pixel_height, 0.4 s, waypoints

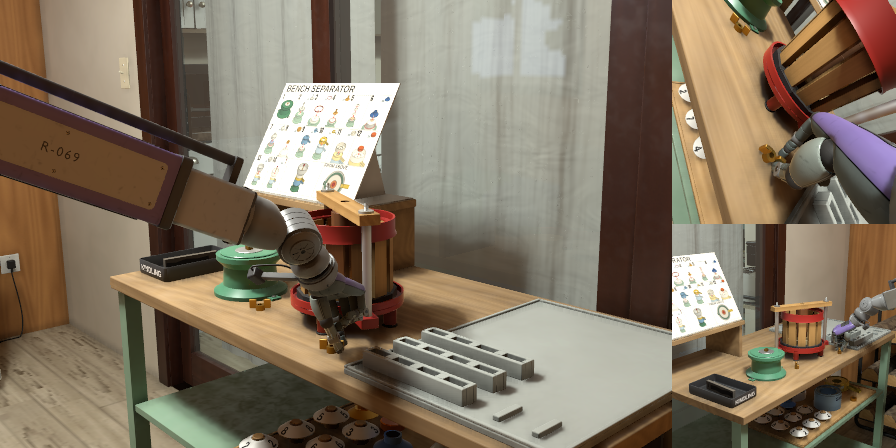R -2 436 1184, 19 98 -7, 33 0 94, 0, tips 16 40 123, 16 63 122, 6 37 87, -9 31 79, -18 32 70. Base. Camera 456, 0 20 98, 100 2 0

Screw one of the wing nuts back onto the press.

Rt500505497i500502500m500499499r500500499l500501500
